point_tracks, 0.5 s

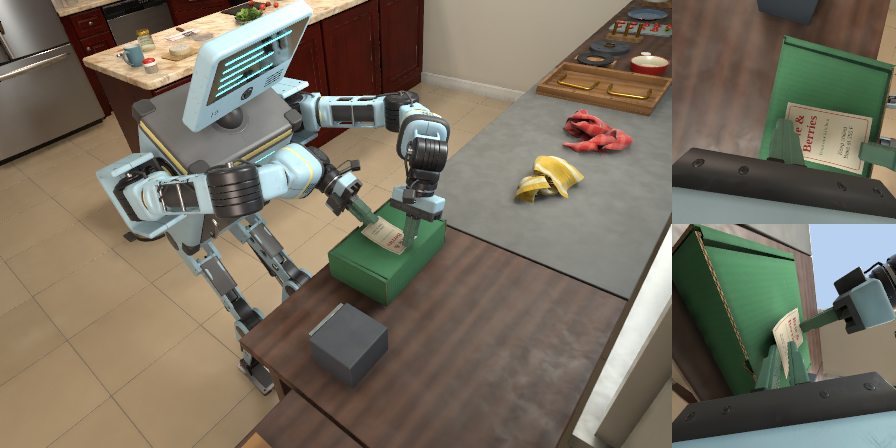R 87 -8 1091, 71 69 -15, 30 -49 -82, 12. L 169 40 1034, -14 91 38, -76 -35 55, 0. Base. Camera 803, -10 -77 -64
0: (335.8, 187.2, 1.109)
1: (367.9, 223.1, 1.104)
2: (372.7, 216.6, 1.078)
10: (418.3, 192.0, 0.988)
11: (403.7, 238.5, 1.039)
12: (410.9, 241.7, 1.028)
base: (0.000, 0.000, 0.000)

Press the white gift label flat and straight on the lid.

0: (331.2, 182.6, 1.109)
1: (363.3, 218.6, 1.104)
2: (368.0, 212.0, 1.078)
10: (397.7, 179.3, 1.009)
11: (384.4, 225.7, 1.060)
12: (391.3, 228.6, 1.049)
